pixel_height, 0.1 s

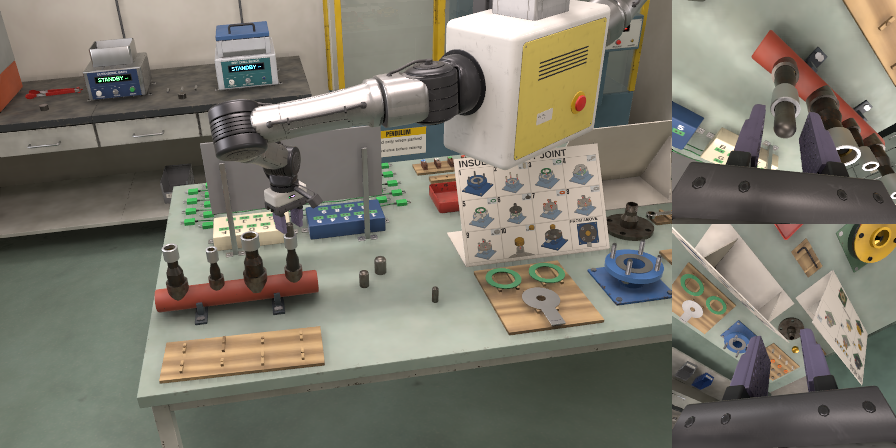R 514 515 1839, 0 100 0, 35 0 94, 34. L -165 817 1440, 0 100 0, -78 0 -62, 38. Base. Camera 1045, -3 50 87, 100 6 0

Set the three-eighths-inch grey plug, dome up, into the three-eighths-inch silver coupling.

R531044530500500500500 L294211262500500500497 B500500500
